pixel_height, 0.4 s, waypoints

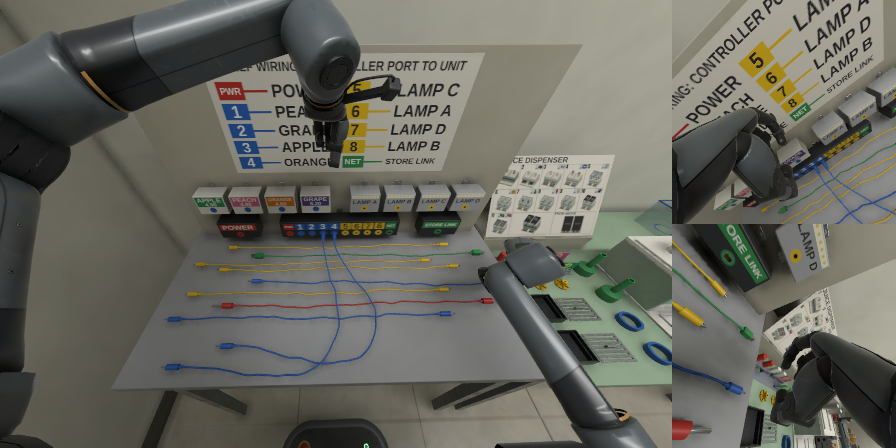R 503 520 364, 50 86 1, 28 -17 94, 16, tips 17 23 108, 26 69 109, 6 44 75, -13 40 67. L -2 231 432, 0 100 0, 3 0 -100, 15, tips 17 -24 108, 26 -68 109, 6 -44 75, -13 -41 67. Base. Camera 617, 0 70 71, 100 0 0

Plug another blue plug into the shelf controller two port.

R498283005497502461501t500500501i500500500m500500500r500500500 L334158385500500500501t499500500i500500500m500500499r500500500 B500500500
